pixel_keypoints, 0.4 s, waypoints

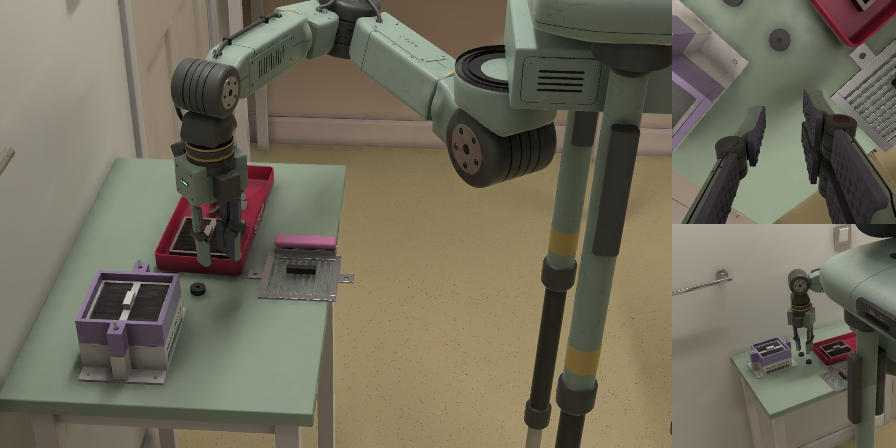R -167 33 1515, -1 84 54, 78 -33 53, 28. Base. Camera 1690, 0 -84 -54

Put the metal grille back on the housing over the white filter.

R446414548443533543453506550 B500500500
